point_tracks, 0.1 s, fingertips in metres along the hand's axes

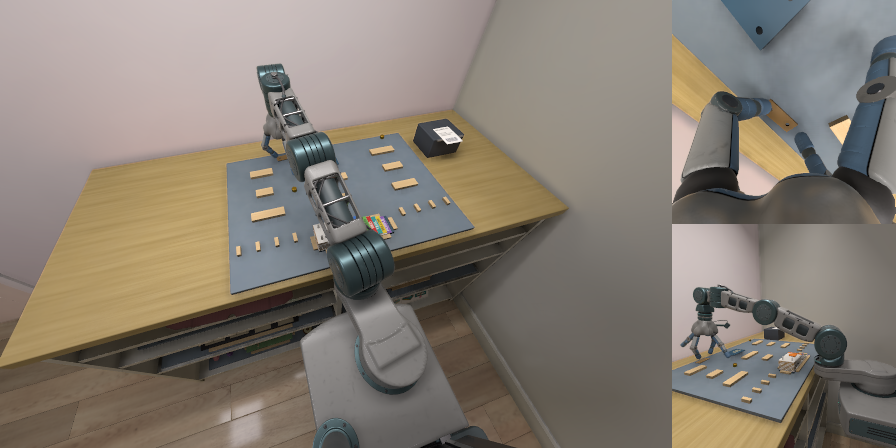R -191 -271 874, -6 49 87, -92 32 -24, 52, tips 0 -36 157, 124 0 138, 0 35 157, -124 0 138. Base. Head -17 53. Camera 1545, 0 -60 -80
0: (278.8, 122.6, 0.770)
1: (292.9, 148.0, 0.883)
2: (274.1, 152.8, 0.865)
3 thumb: (0.000, -0.036, 0.157)
4 index: (0.124, 0.000, 0.138)
5 middle: (0.000, 0.035, 0.157)
6 ring: (-0.124, 0.000, 0.138)
base: (0.000, 0.000, 0.000)
head: (-0.290, 0.927)

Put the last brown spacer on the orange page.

0: (278.8, 122.6, 0.769)
1: (293.0, 148.1, 0.882)
2: (274.1, 152.8, 0.865)
3 thumb: (0.000, -0.035, 0.157)
4 index: (0.123, 0.000, 0.139)
